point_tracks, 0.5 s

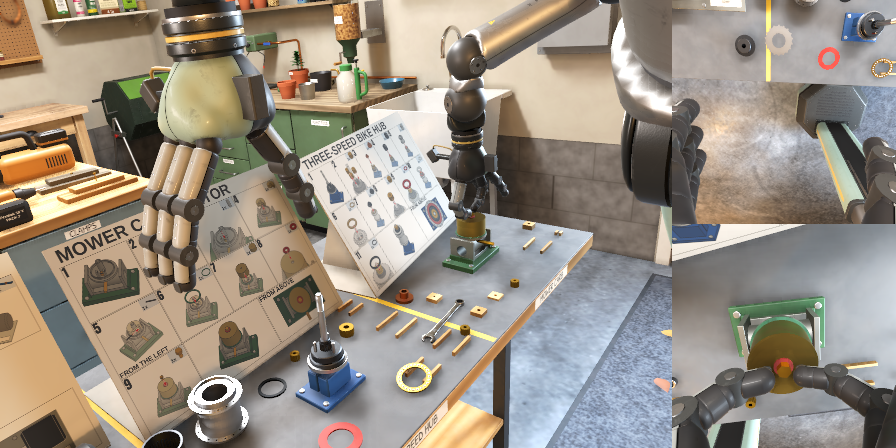R 275 -20 1092, 15 89 42, 66 -41 63, 13, tips 0 -16 129, 23 100 131, 0 14 131, -23 102 129. L -81 6 464, 11 92 38, 68 -35 65, 126, tips 0 76 145, 23 -74 147, 0 -74 147, -23 -74 147. Base. Camera 535, -11 -92 -39
0: (467.2, 157.4, 1.042)
1: (466.0, 216.3, 1.082)
2: (474.0, 209.9, 1.103)
3: (0.000, -0.016, 0.129)
4: (0.023, 0.100, 0.131)
5: (0.000, 0.014, 0.131)
6: (-0.023, 0.102, 0.129)
10: (214.8, 89.0, 0.418)
11: (302.4, 202.3, 0.511)
12: (167.5, 262.9, 0.416)
13: (0.000, 0.076, 0.145)
14: (0.023, -0.074, 0.147)
15: (0.000, -0.074, 0.147)
16: (-0.023, -0.074, 0.147)
base: (0.000, 0.000, 0.000)

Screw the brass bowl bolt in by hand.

0: (468.2, 157.6, 1.041)
1: (468.3, 216.7, 1.080)
2: (471.8, 209.6, 1.106)
4: (0.023, 0.104, 0.128)
5: (0.000, 0.015, 0.131)
10: (214.9, 88.9, 0.418)
11: (302.5, 202.2, 0.511)
12: (167.6, 262.7, 0.416)
